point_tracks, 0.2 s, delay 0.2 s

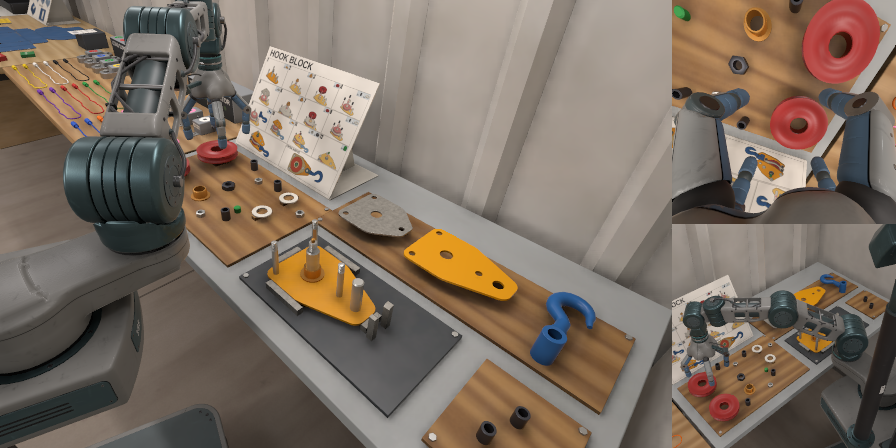R -308 -244 1023, -5 81 59, -37 -56 74, 124, tips 0 -71 158, 72 0 157, 0 71 157, -71 0 158. Base. Camera 540, 5 -80 -60
0: (211.0, 83.0, 0.952)
1: (221.5, 140.9, 0.970)
2: (213.3, 119.6, 1.076)
3: (0.000, -0.071, 0.158)
4: (0.072, 0.000, 0.157)
5: (0.000, 0.071, 0.157)
6: (-0.071, 0.000, 0.158)
base: (0.000, 0.000, 0.000)

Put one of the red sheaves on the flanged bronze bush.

0: (207.3, 85.1, 0.985)
1: (217.9, 141.2, 1.004)
2: (210.1, 119.9, 1.109)
4: (0.071, 0.000, 0.158)
